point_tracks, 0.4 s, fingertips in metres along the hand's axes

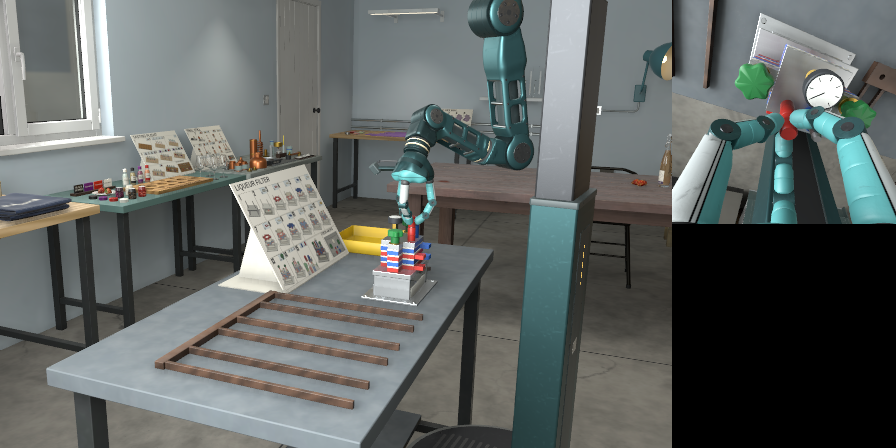R 181 -13 1536, -1 98 22, 54 -18 82, 10, tips 0 -9 151, 14 8 151, -13 8 151. Base. Camera 1316, 1 -98 -22
0: (412.3, 168.0, 1.510)
1: (407.5, 218.6, 1.524)
2: (413.0, 216.5, 1.549)
3 thumb: (0.000, -0.009, 0.151)
4 index: (0.014, 0.008, 0.151)
5 middle: (-0.013, 0.008, 0.151)
base: (0.000, 0.000, 0.000)

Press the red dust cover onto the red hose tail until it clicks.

0: (412.3, 167.6, 1.510)
1: (408.1, 218.0, 1.526)
2: (412.5, 216.3, 1.546)
4 index: (0.013, 0.007, 0.151)
5 middle: (-0.013, 0.007, 0.150)
